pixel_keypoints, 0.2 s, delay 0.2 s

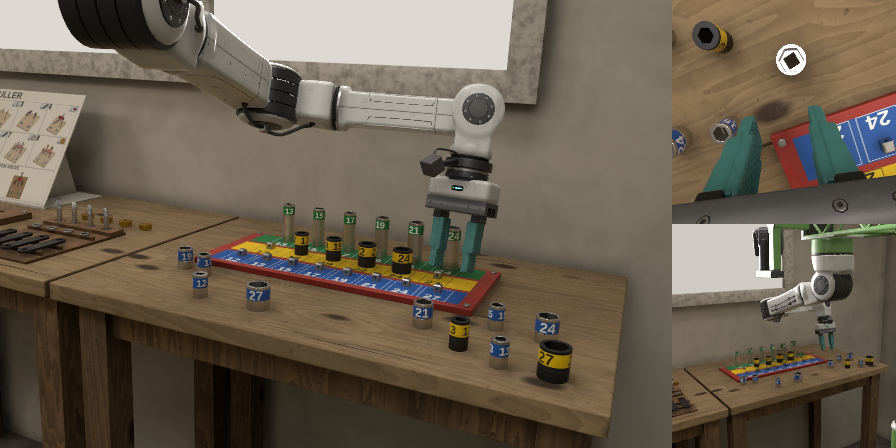R 173 56 980, -16 99 3, -81 -15 56, 41. Base. Camera 356, 4 -97 -24

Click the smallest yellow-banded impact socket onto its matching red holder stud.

R654461434661593427618582420 B500500500
